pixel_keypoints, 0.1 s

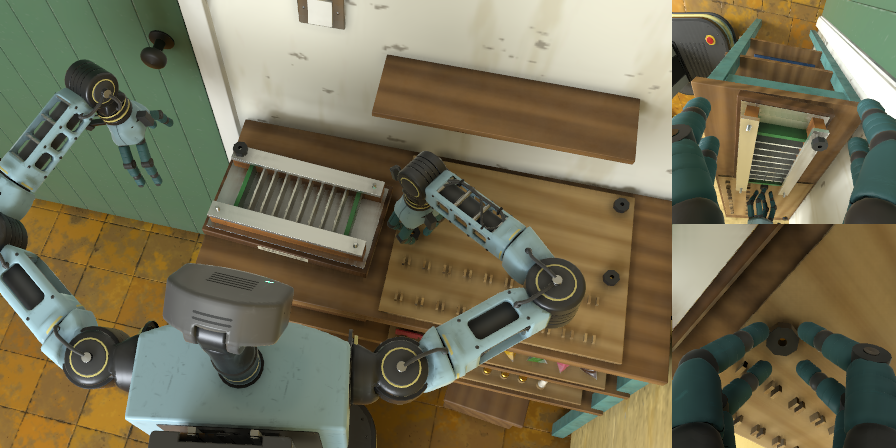R 160 8 1500, 3 43 90, 86 -47 20, 22, tips 19 -19 131, 19 19 131, -19 18 131, -19 -19 131. L -356 -144 1433, 27 43 86, 7 -90 43, 112, tips 19 66 131, 19 -66 131, -19 -66 131, -19 66 131. Base. Camera 1409, -3 -43 -90

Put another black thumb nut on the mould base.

R581466501567514501586497502t500500500i500500500m500500500r500500500 L287339500
